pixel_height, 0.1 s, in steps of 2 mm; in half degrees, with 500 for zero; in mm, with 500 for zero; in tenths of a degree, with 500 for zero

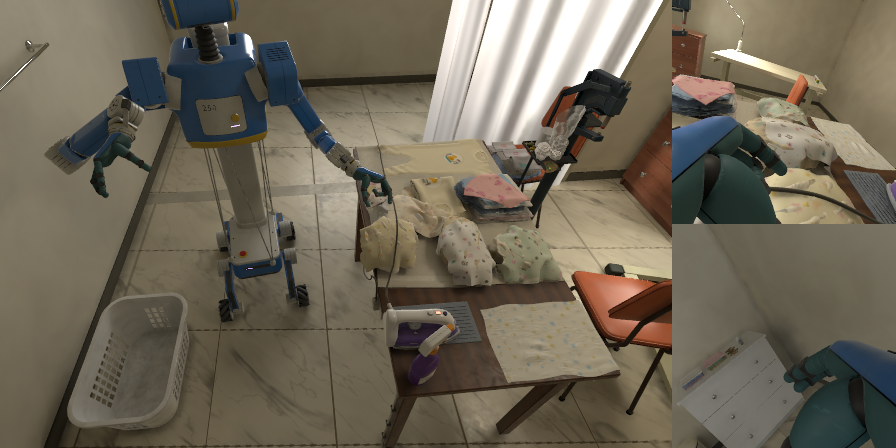R -533 623 742, 64 37 -68, -75 10 -65, 96, tips 15 -12 123, 21 106 124, 4 106 125. L 150 895 947, 18 51 -84, -98 0 -21, 41, tips 15 -8 124, 15 -85 125, 6 -43 74. Base. Camera 1837, 0 73 69, 100 0 0

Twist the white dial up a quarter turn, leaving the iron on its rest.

R124178607 L363201471504481502495t500496500i500504500m500500500 B500500500
